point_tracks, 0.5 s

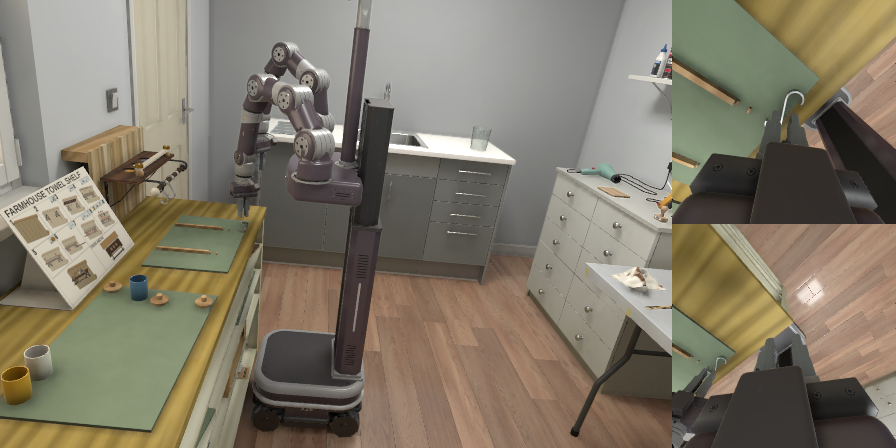R -335 -242 2065, -10 93 36, 49 -27 83, 24. L -358 -41 1844, -10 92 37, 88 -9 47, 13. Base. Camera 739, 10 -93 -37
0: (258.7, 139.3, 2.021)
1: (254.2, 167.7, 2.046)
2: (260.6, 166.0, 2.083)
10: (243.1, 182.6, 1.800)
11: (246.3, 212.0, 1.852)
12: (237.9, 212.7, 1.836)
base: (0.000, 0.000, 0.000)

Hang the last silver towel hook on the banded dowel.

0: (258.8, 139.3, 2.021)
1: (254.2, 167.7, 2.046)
2: (260.6, 165.9, 2.083)
10: (243.0, 189.4, 1.809)
11: (246.2, 218.5, 1.861)
12: (237.8, 219.2, 1.846)
